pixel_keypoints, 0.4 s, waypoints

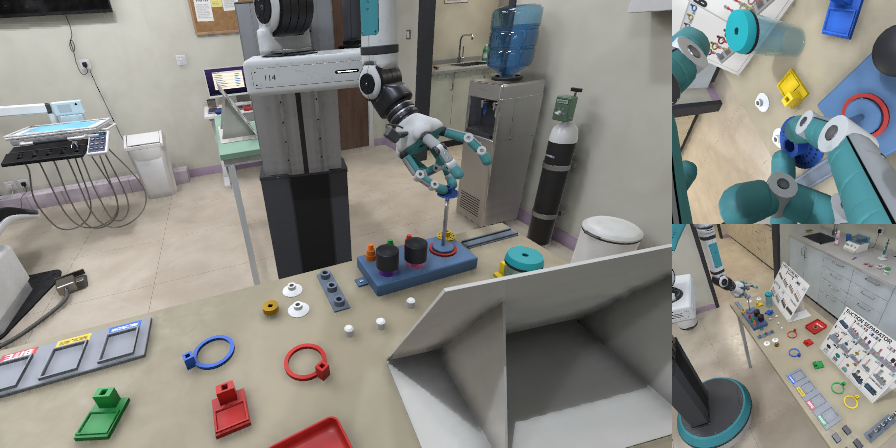R 218 -81 683, 51 85 -15, 12 10 99, 64, tips 0 -84 147, 14 -4 148, -13 -17 93, -9 12 149, -75 -24 147. Base. Camera 1319, -7 -87 -48

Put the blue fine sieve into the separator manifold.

R584407560607479564608486533t500500500i493505496m500500501r506494496l500500500
